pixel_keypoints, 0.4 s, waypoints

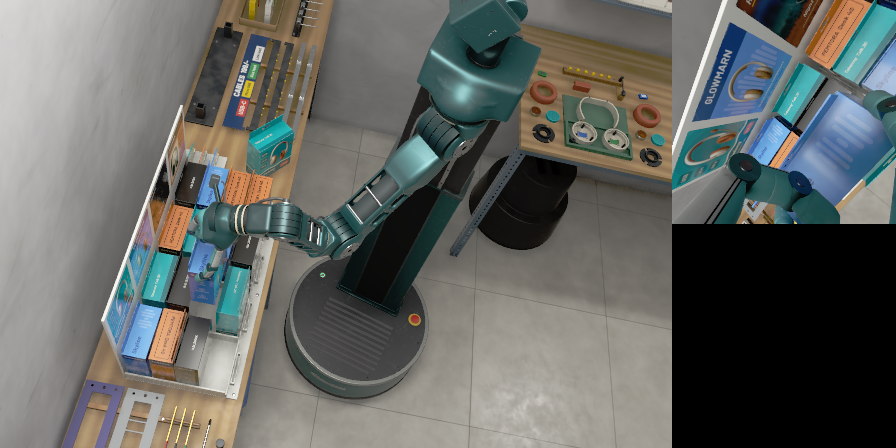R -302 37 1376, -65 31 70, 75 45 49, 106, tips 0 26 99, 69 40 152, -68 39 153. Base. Camera 1594, 15 -50 -85

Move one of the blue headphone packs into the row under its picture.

R387501504335509507379544501t500500501i492495502m509495502 B500500500
